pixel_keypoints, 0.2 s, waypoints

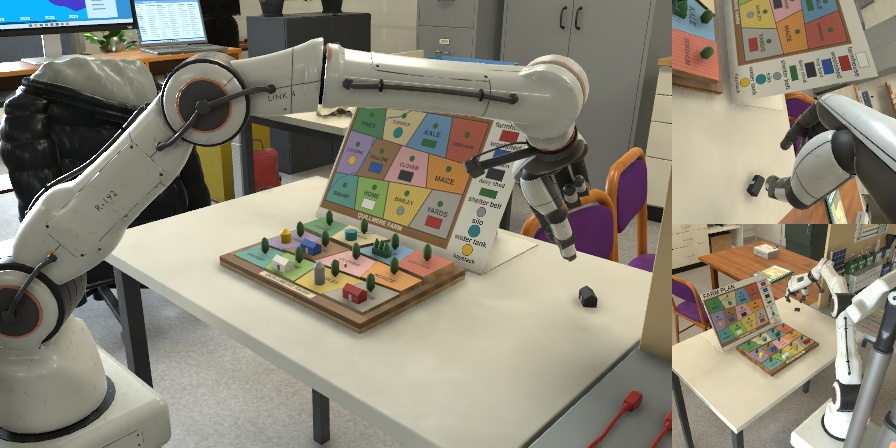R 347 24 1011, 41 85 32, 1 -35 94, 30, tips 21 31 176, 21 102 178, 9 61 105, -14 58 94, -30 55 84. Base. Camera 1284, -1 -93 -35

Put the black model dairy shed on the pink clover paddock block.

R722473501756579497748561493t500500500i500499499m500500500r500500500l500500500 B500500500
